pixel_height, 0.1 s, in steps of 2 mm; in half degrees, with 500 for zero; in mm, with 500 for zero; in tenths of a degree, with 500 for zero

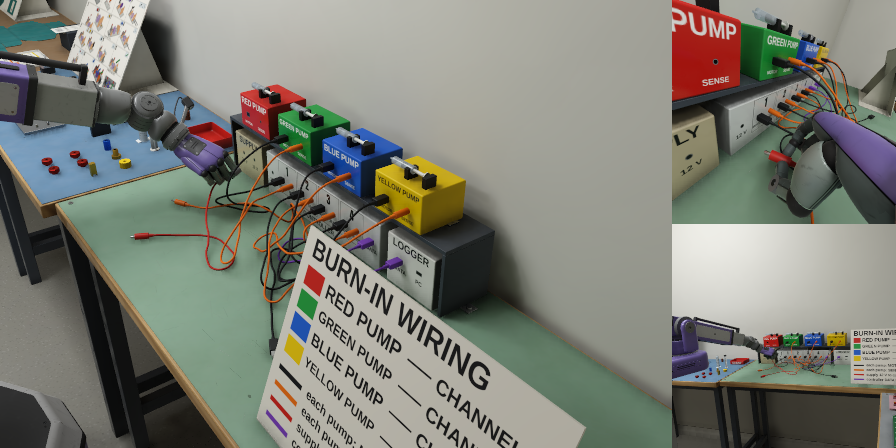R -238 667 1319, 38 89 27, 75 -12 -65, 0, tips 19 36 104, 19 58 104, 7 32 69, -8 29 64, -17 31 56. Base. Camera 1530, 0 51 86, 100 1 0

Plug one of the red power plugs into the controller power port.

R245181427498519499500t500504497i501495497m500500500r500500499l501500501 B500500500
